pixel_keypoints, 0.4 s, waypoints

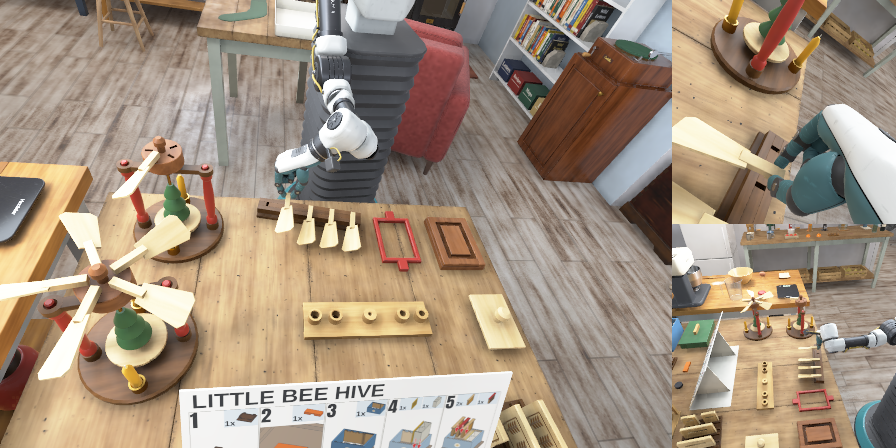R -119 -76 901, -18 69 70, -98 -15 -11, 1, tips 15 35 124, 16 57 125, 7 45 64, -9 41 57, -21 41 52. Base. Camera 714, 17 -65 -74

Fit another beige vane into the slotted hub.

R435355414437424422431424420t501512496i502488496m500500499r499500500l500501499 B500500500
